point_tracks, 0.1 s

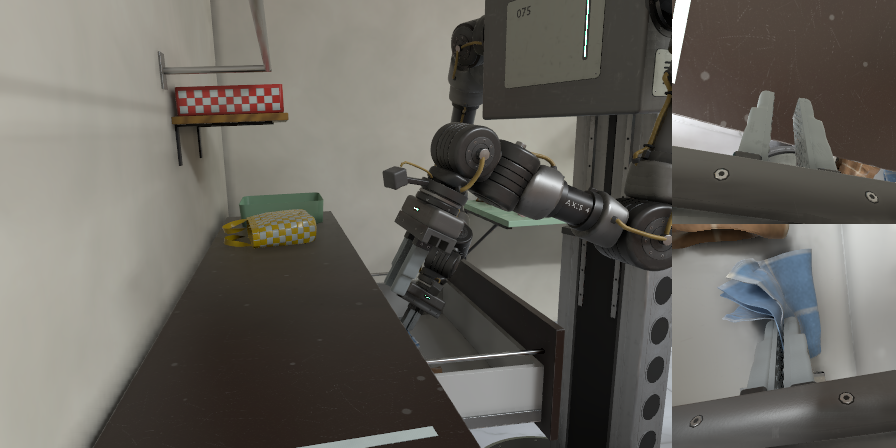R 170 275 1196, -50 86 -7, -84 -50 -21, 3. L 88 83 676, -43 89 13, -21 -23 95, 18. Base. Camera 1162, -4 -98 -20
0: (424.8, 289.8, 1.205)
1: (405.4, 333.1, 1.199)
2: (398.1, 328.9, 1.194)
10: (434.3, 206.2, 0.661)
11: (391.7, 276.5, 0.694)
12: (400.5, 285.9, 0.658)
base: (0.000, 0.000, 0.000)

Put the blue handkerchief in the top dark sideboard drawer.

0: (426.6, 291.5, 1.207)
1: (408.9, 335.4, 1.202)
2: (401.3, 331.5, 1.197)
10: (434.3, 206.2, 0.661)
11: (391.7, 276.6, 0.694)
12: (400.5, 285.9, 0.658)
